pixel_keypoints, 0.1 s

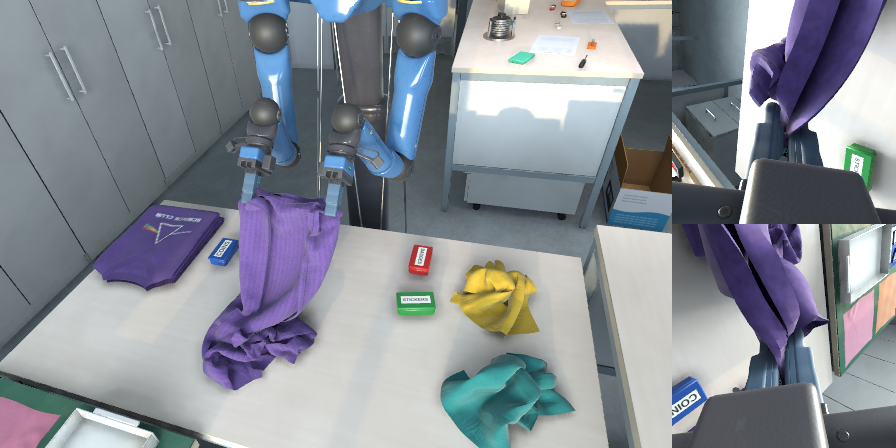R -216 -61 1095, -17 98 -7, -27 -11 -95, 8. L -9 -29 1029, -17 98 -7, 28 11 95, 8. Base. Camera 1713, -8 -77 -63

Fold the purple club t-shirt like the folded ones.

R425393510419463512414462518 L505407511499481512496480519 B500500500
